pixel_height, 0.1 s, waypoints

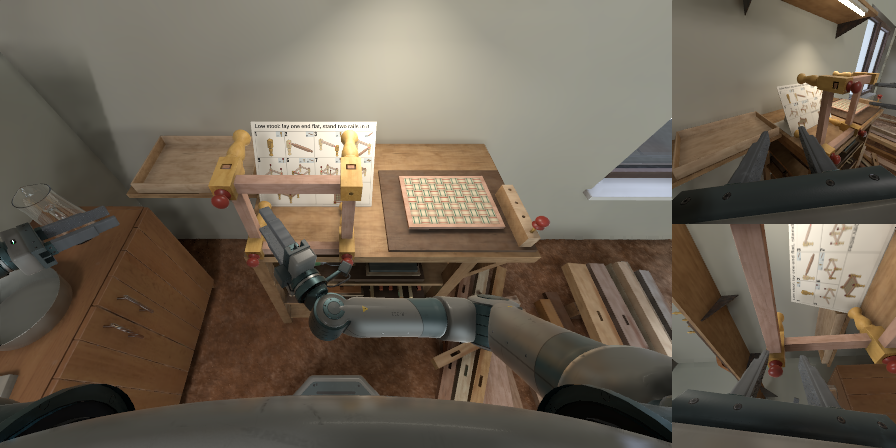R -160 500 362, -58 -5 82, -20 98 -8, 55. L -556 520 391, 61 24 75, 79 -15 -59, 54. Base. Head 0 54. Camera 794, 0 81 58, 100 0 0

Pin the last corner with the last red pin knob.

R314229247477536523500 L105216273500500500500 E498498
